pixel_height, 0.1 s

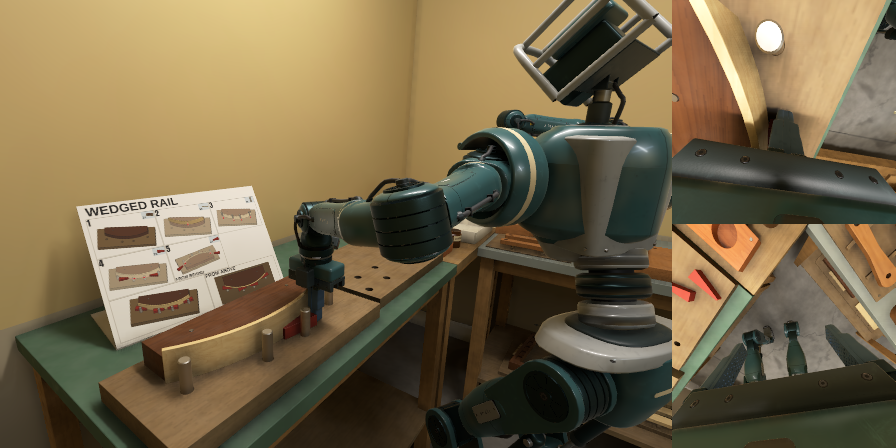R 512 187 1118, 0 100 0, 94 0 34, 110. L -34 382 688, 0 100 0, 80 0 -60, 0. Base. Camera 437, 1 26 97, 100 -2 0

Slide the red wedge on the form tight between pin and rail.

R500190251 L318309061499500500500 B500500500
